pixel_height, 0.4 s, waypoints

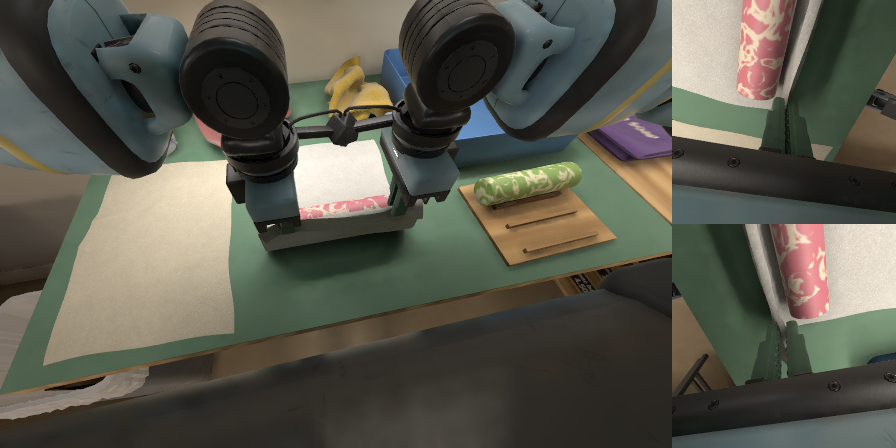R 93 305 226, 1 100 1, -19 0 98, 7. L -71 305 192, 0 100 0, 20 0 -98, 2. Base. Head -12 58. Camera 387, 0 85 53, 100 0 0

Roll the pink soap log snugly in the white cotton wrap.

R391191079500500500501 L284210078500500500499 B500500500 E500500
